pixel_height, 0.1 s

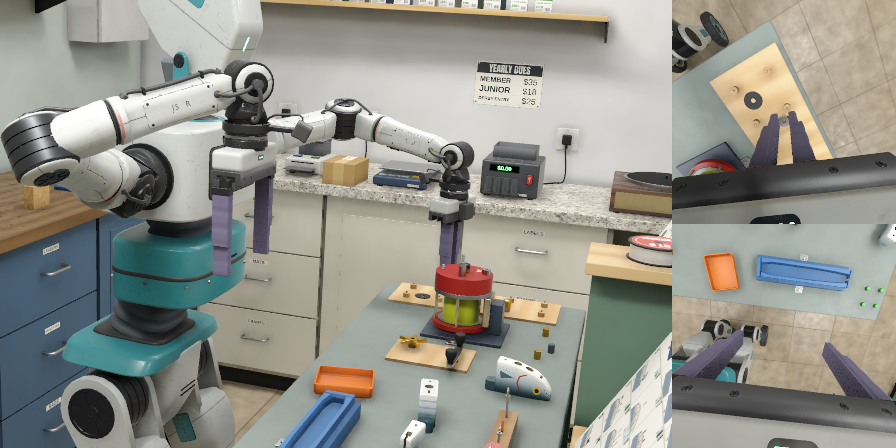R -119 383 1358, 0 100 0, -33 0 -94, 128. L 287 586 2067, 0 100 0, 61 0 79, 16. Base. Camera 654, 1 23 97, 100 -5 0

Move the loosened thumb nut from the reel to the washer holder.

R241255271 L445275047500519500491 B500500500
